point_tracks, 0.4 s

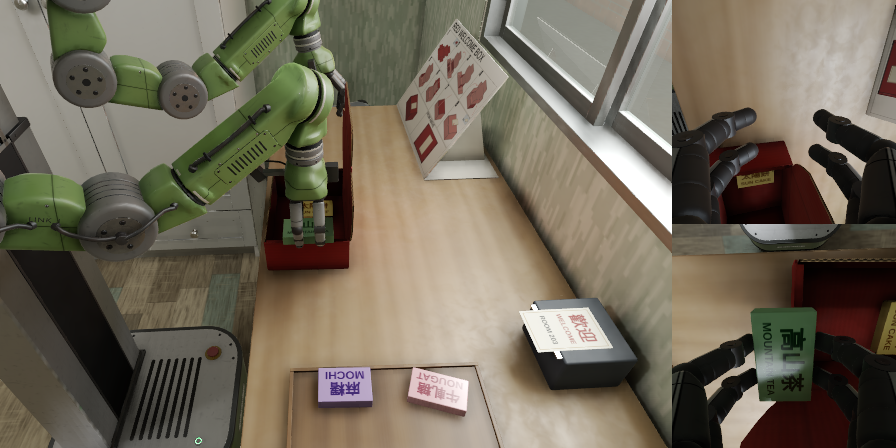R -48 8 805, 1 77 64, -5 -64 76, 47, tips 18 -31 147, 18 32 146, -18 32 146, -18 -31 146. L -25 -271 1071, 22 78 58, 97 -19 -12, 50, tips 19 33 147, 18 -33 147, -18 -33 147, -18 33 147. Base. Camera 646, 0 -76 -65
0: (304.8, 171.6, 0.727)
1: (308.6, 240.0, 0.779)
2: (308.3, 215.9, 0.830)
3: (0.018, -0.031, 0.147)
4: (0.018, 0.032, 0.146)
5: (-0.018, 0.032, 0.146)
6: (-0.018, -0.031, 0.146)
10: (311.8, 60.1, 1.001)
11: (338.8, 106.7, 1.067)
12: (310.3, 113.1, 1.075)
13: (0.019, 0.033, 0.147)
14: (0.018, -0.033, 0.147)
15: (-0.018, -0.033, 0.147)
16: (-0.018, 0.033, 0.147)
base: (0.000, 0.000, 0.000)

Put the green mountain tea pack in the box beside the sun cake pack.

0: (308.2, 156.5, 0.804)
1: (310.6, 217.3, 0.862)
2: (310.8, 201.0, 0.901)
3: (0.018, -0.021, 0.145)
4: (0.018, 0.018, 0.143)
5: (-0.018, 0.018, 0.144)
6: (-0.018, -0.018, 0.143)
10: (311.6, 60.1, 1.001)
11: (338.7, 106.6, 1.067)
12: (310.1, 113.1, 1.076)
